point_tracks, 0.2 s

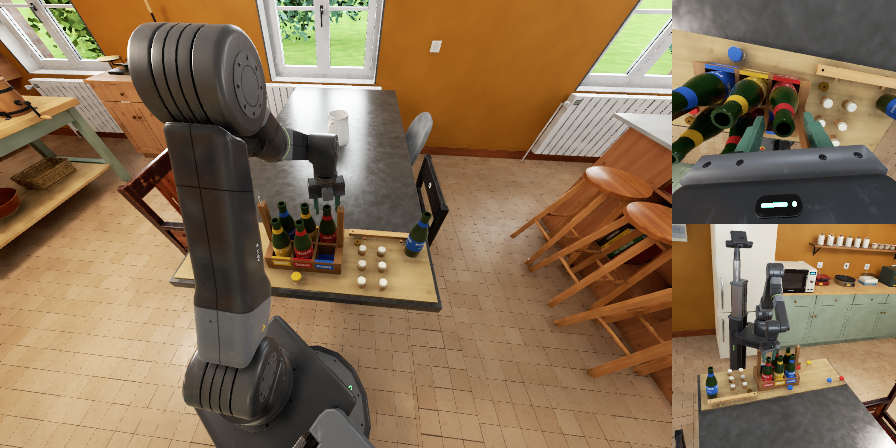R -30 -50 762, 0 67 74, 99 -12 10, 56. Base. Head -49 48. Camera 763, 0 -67 -74
0: (324.8, 179.6, 0.672)
1: (314.9, 209.4, 0.758)
2: (337.0, 207.0, 0.766)
base: (0.000, 0.000, 0.000)
head: (-0.853, 0.838)

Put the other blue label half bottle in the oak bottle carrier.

0: (325.3, 171.9, 0.652)
1: (315.1, 203.5, 0.738)
2: (337.8, 201.1, 0.745)
head: (-0.850, 0.837)
